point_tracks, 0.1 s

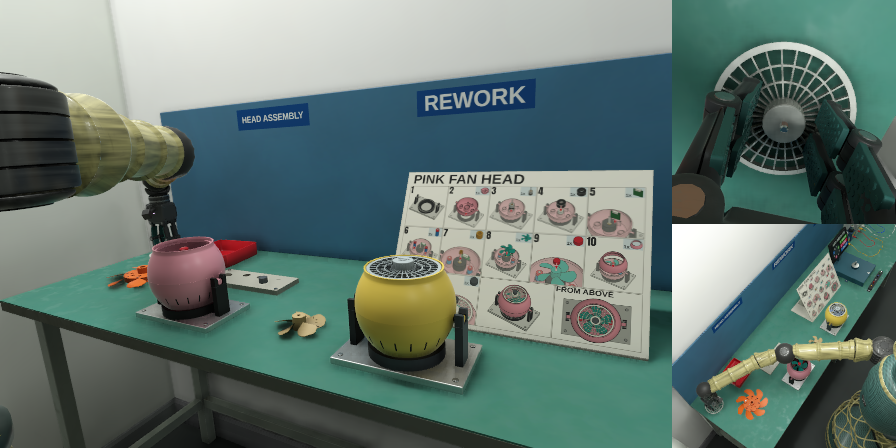R -558 76 1436, 7 98 21, -86 -5 50, 46. Base. Camera 366, -7 -97 -21
0: (160.2, 210.3, 1.411)
1: (172.5, 246.9, 1.420)
2: (159.1, 245.4, 1.453)
base: (0.000, 0.000, 0.000)

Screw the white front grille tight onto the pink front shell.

0: (160.2, 210.1, 1.411)
1: (169.5, 246.3, 1.427)
2: (162.1, 245.5, 1.446)
